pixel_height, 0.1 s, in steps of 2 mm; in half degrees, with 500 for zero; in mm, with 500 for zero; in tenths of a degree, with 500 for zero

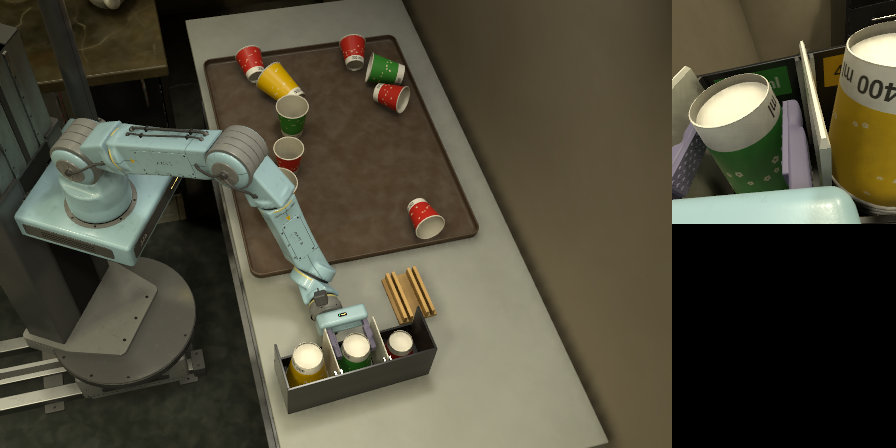R 84 1410 679, 31 0 -95, -95 -1 -31, 61. Base. Camera 2335, 4 82 58, 100 -5 0

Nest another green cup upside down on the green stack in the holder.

R340351463500500500503 B500500500
